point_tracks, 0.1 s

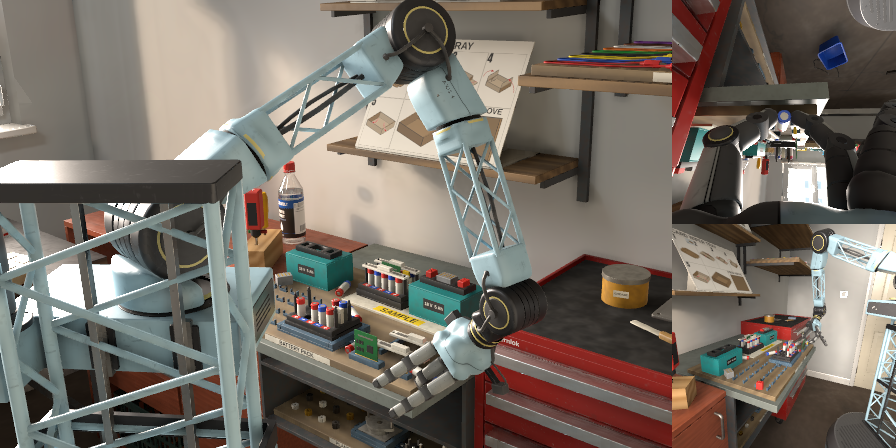R 187 290 1486, -37 56 74, -80 22 -57, 15, tips 0 -20 176, 30 124 158, 0 18 178, -30 122 159. Base. Camera 1633, -4 -95 -31
0: (464.8, 347.9, 1.397)
1: (440.2, 373.1, 1.496)
2: (426.7, 379.2, 1.476)
3: (0.000, -0.020, 0.176)
4: (0.030, 0.124, 0.158)
5: (0.000, 0.018, 0.178)
6: (-0.030, 0.122, 0.159)
base: (0.000, 0.000, 0.000)

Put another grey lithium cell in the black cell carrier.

0: (464.8, 347.2, 1.397)
1: (437.4, 373.7, 1.491)
2: (429.6, 377.2, 1.479)
3: (0.000, -0.011, 0.172)
4: (0.030, 0.121, 0.160)
5: (0.000, 0.003, 0.172)
6: (-0.030, 0.121, 0.160)
